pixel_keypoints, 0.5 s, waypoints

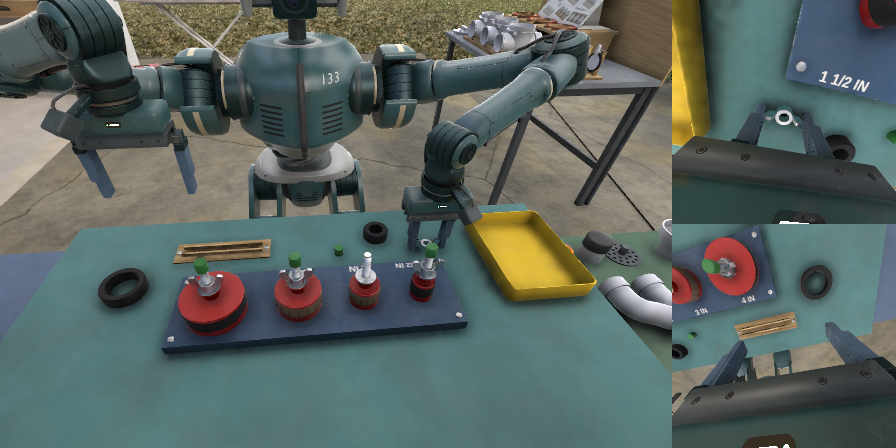R -278 -56 506, -1 76 65, -100 6 -8, 110. L 177 35 666, -1 76 65, -100 6 -8, 48. Base. Camera 473, 1 -76 -65

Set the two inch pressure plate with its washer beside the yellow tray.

R281324499 L601449499568527498610523500 B500500500
